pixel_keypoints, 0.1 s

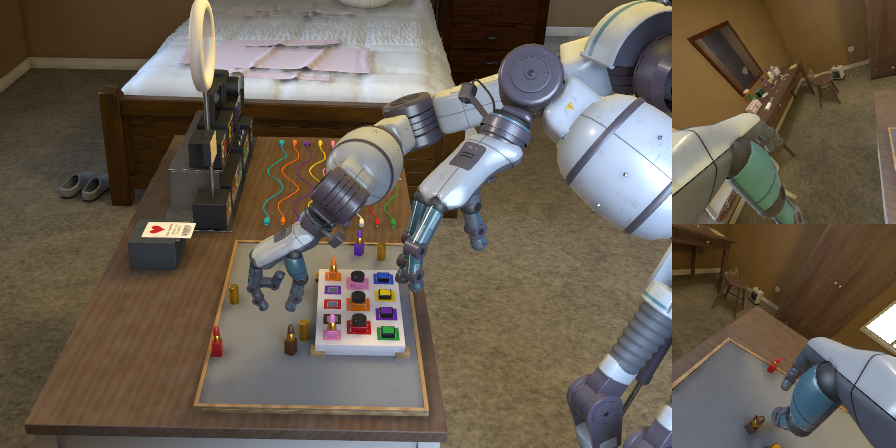R -114 150 1542, -2 88 47, -100 -4 3, 16, tips 21 32 153, 23 83 155, 9 54 93. L 146 43 1077, -1 89 46, 74 -30 60, 119, tips 22 14 152, 30 -130 154, 6 -130 154. Camera 962, 2 -89 -46

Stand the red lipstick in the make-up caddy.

R413536495422617495407617495t500500500i500500500m500501500 L614424500640522500572572500
